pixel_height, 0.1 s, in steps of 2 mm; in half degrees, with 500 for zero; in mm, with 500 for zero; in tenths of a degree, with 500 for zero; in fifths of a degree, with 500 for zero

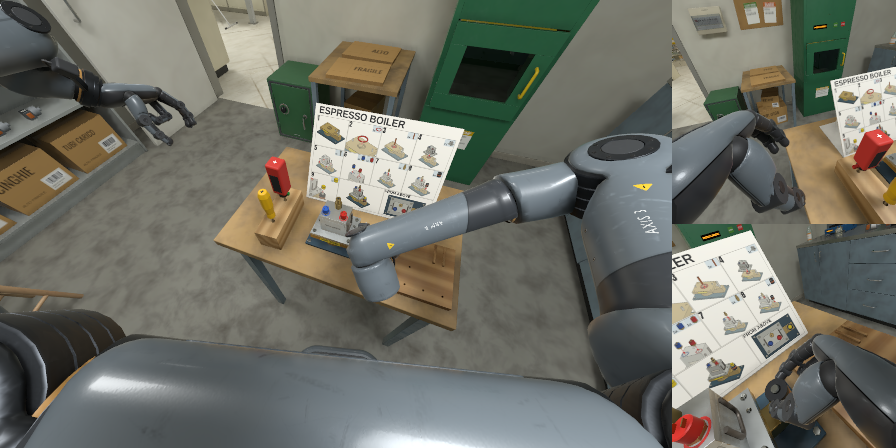R 100 532 325, -36 65 67, 93 17 34, 13, tips 16 25 123, 25 64 125, 6 45 64, -14 43 56. L -383 322 493, 48 87 -15, -30 0 -96, 61, tips 17 -8 124, 27 -85 125, 6 -86 124, -13 -40 67. Base. Head 5 56. Camera 1436, 0 83 56, 100 0 0

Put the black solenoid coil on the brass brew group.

R371234449500500500487t503516496i499484495m500500500r500500500 L177129557500500500501t500500500i500500500r500499499 B500500500
